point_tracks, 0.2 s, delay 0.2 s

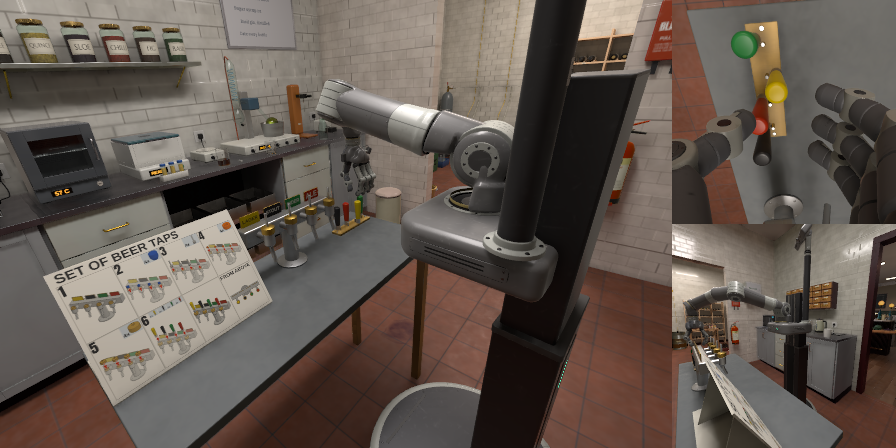R 84 -150 1319, 9 92 38, 67 23 -71, 51, tips 0 -38 176, 30 36 178, 0 36 178, -30 36 178. Base. Camera 1392, -6 -91 -42
0: (353.3, 158.0, 1.273)
1: (349.3, 185.6, 1.344)
2: (361.6, 188.2, 1.294)
3: (0.000, -0.038, 0.176)
4: (0.030, 0.036, 0.178)
5: (0.000, 0.036, 0.178)
6: (-0.030, 0.036, 0.178)
base: (0.000, 0.000, 0.000)

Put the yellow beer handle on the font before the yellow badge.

0: (354.4, 161.1, 1.289)
1: (350.3, 188.1, 1.361)
2: (362.6, 190.8, 1.311)
3: (0.000, -0.039, 0.176)
4: (0.030, 0.035, 0.178)
6: (-0.030, 0.036, 0.177)
